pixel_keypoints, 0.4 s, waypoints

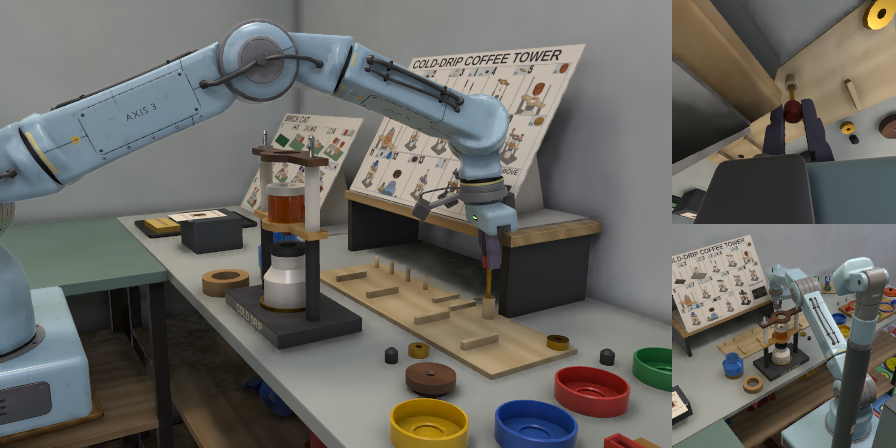R 231 49 912, 14 96 23, 10 22 -97, 18. Camera 1146, 0 -98 -21

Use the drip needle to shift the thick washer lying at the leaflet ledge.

R643430500647542495653549504
